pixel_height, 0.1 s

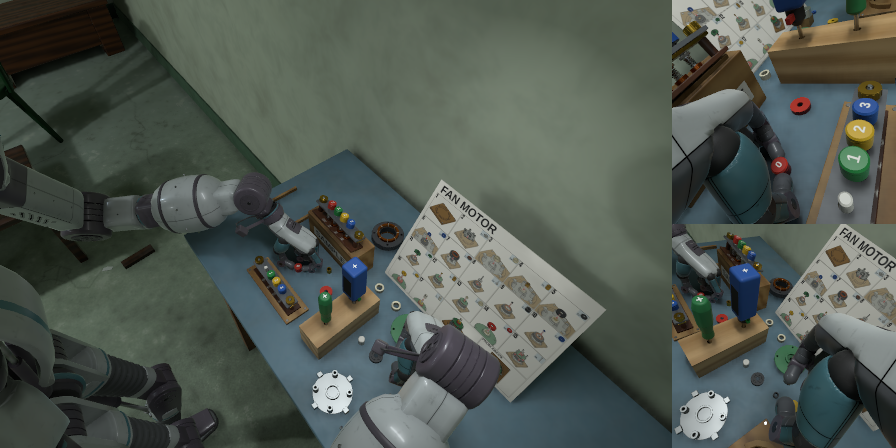R 102 798 298, -29 95 -10, 31 20 93, 8, tips 24 38 133, 26 78 136, 9 54 92. L -118 1000 631, -5 98 -19, -98 -1 19, 7, tips 24 -37 132, 27 -76 135, 9 -53 90. Base. Camera 999, -1 79 62, 100 2 0

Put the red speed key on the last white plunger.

R397360201t500499500i500500500m500500499 L298266011500500500496t500497499i500503499m500500496 B500500500
